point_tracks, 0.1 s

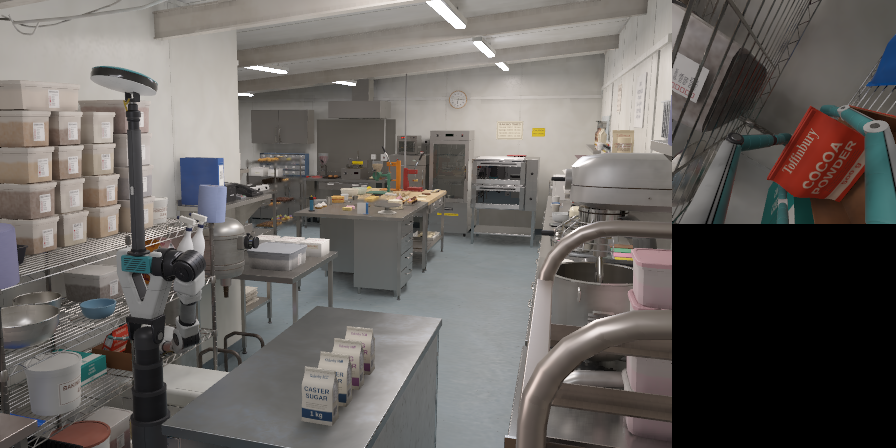R -1079 502 3153, -94 -12 32, -6 98 19, 95, tips 0 8 193, 62 32 200, -74 40 200. Base. Camera 1199, 0 -99 -16
0: (139.0, 327.7, 3.114)
1: (118.8, 312.5, 3.142)
2: (118.8, 334.5, 3.164)
3: (0.000, 0.008, 0.193)
4: (0.062, 0.032, 0.200)
5: (-0.074, 0.040, 0.200)
base: (0.000, 0.000, 0.000)

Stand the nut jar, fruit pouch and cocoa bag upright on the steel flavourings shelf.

0: (140.8, 326.4, 3.109)
1: (121.5, 310.5, 3.134)
2: (119.8, 329.3, 3.156)
3: (0.000, 0.016, 0.189)
4: (0.015, 0.017, 0.196)
5: (-0.026, 0.021, 0.202)
